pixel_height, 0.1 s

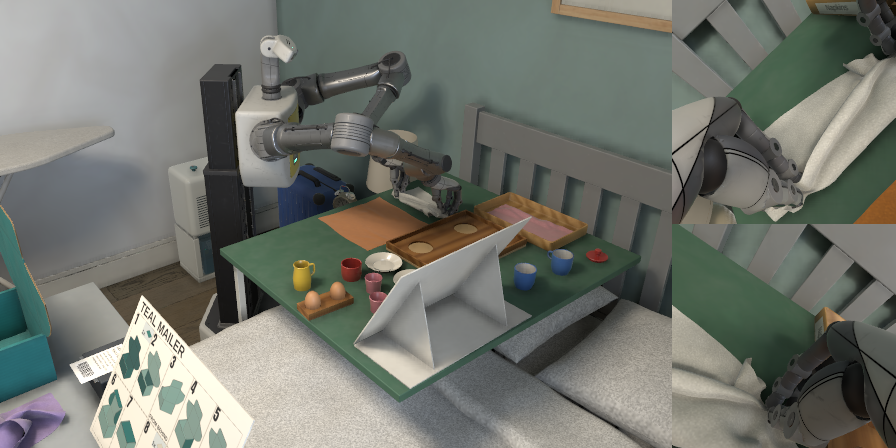R 342 957 1900, 8 100 5, 87 -9 48, 0, tips 18 48 132, 25 58 135, 6 60 135, -11 55 131. L 205 956 2037, 0 100 0, -92 0 -40, 0, tips 17 -43 136, 26 -55 136, 6 -55 137, -11 -52 132. Base. Camera 978, -1 47 88, 100 1 0

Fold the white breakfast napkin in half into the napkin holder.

R444208023t500505498i499495498m500498499r500500500 L398191024t502481494i497511496m500506497r500500500 B500500500
